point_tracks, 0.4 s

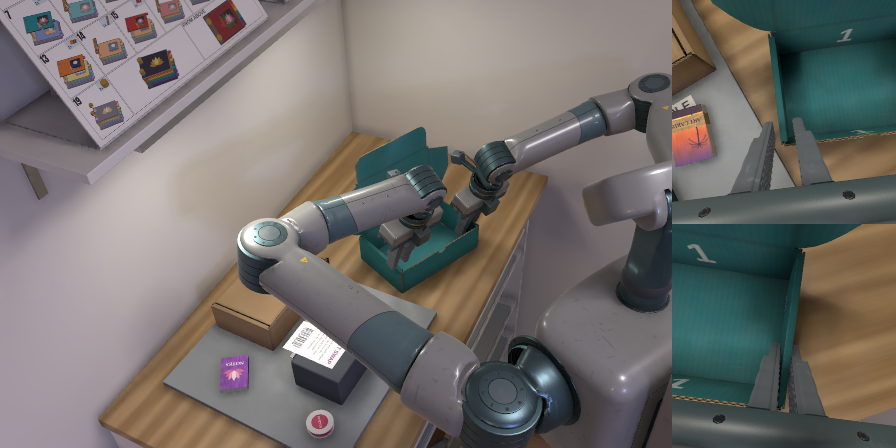R 303 12 1669, -11 54 83, 81 -44 39, 10. L 135 76 1522, -11 55 83, 80 -45 40, 24. Base. Camera 1161, -9 -75 -66
0: (476.3, 199.2, 1.569)
1: (457.6, 230.7, 1.663)
2: (467.0, 225.1, 1.675)
10: (407.7, 228.0, 1.422)
11: (404.6, 253.3, 1.531)
12: (389.3, 262.8, 1.513)
base: (0.000, 0.000, 0.000)

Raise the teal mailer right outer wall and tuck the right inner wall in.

0: (476.9, 199.8, 1.572)
1: (458.5, 231.4, 1.666)
2: (467.4, 226.0, 1.677)
10: (411.3, 207.0, 1.437)
11: (412.5, 233.1, 1.545)
12: (397.4, 243.0, 1.530)
